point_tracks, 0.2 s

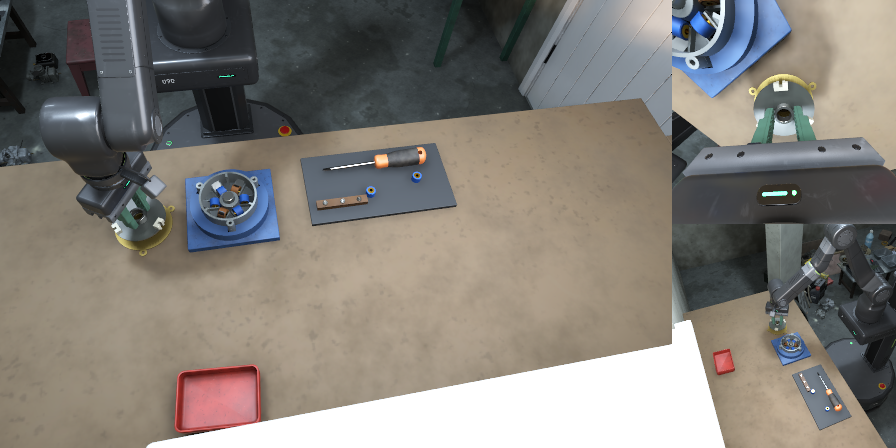R -343 -18 789, -6 47 88, -34 82 -46, 28. Base. Camera 750, 6 -47 -88
0: (108.8, 172.6, 0.684)
1: (142.6, 201.3, 0.800)
2: (127.5, 223.8, 0.778)
base: (0.000, 0.000, 0.000)

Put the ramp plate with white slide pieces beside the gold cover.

0: (109.8, 172.9, 0.685)
1: (142.8, 202.5, 0.801)
2: (129.0, 223.0, 0.781)
